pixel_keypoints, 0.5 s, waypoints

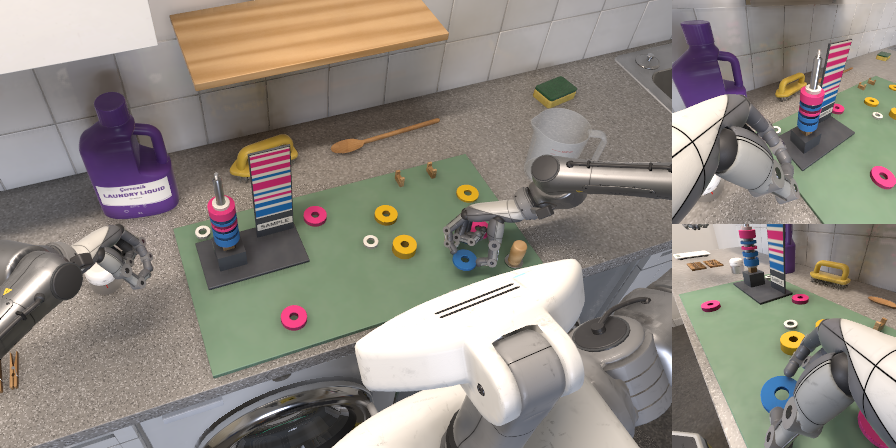R 256 67 1249, -33 89 32, -85 -42 32, 25, tips 15 21 122, 17 77 123, 7 47 75, -11 43 67. L -314 80 1051, 55 53 65, 1 77 -64, 0, tips 18 -43 122, 20 -56 124, 7 -47 73, -10 -44 65. Camera 1054, 3 -64 -77

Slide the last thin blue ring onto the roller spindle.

R618443459593528466582517465t501507499i501493498m500500495r500501496 L254515500311579499314561502t500499499i500502499m500500501r500500501
